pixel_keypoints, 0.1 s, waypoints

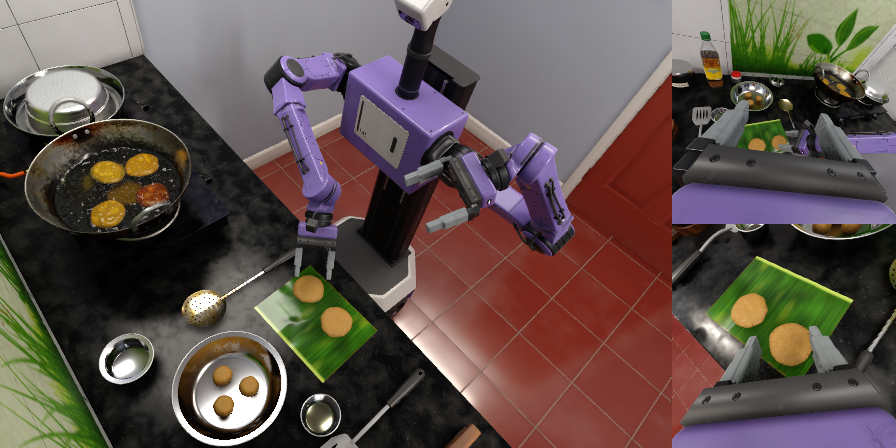R -57 121 1112, -11 98 14, -99 -10 -7, 68. L 158 -40 818, -93 37 6, -31 -85 43, 94. Camera 1033, 12 -59 -80

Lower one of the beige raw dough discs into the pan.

R481500500494573499459568499 L645429499
